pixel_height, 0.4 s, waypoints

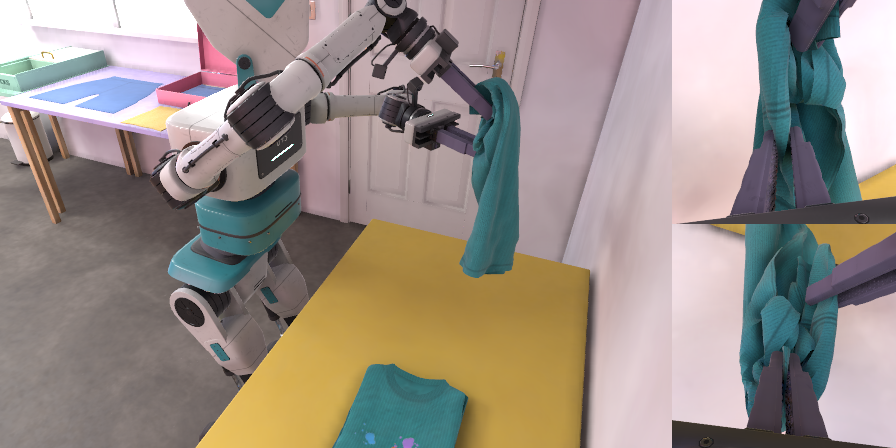R 274 305 855, 74 64 -21, 27 0 96, 5. L 294 405 890, 63 7 -77, -77 0 -63, 14. Base. Camera 811, -1 54 84, 100 1 0

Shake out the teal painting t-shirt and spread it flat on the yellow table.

R487109506500500500498 L484151406500500500490 B500500500
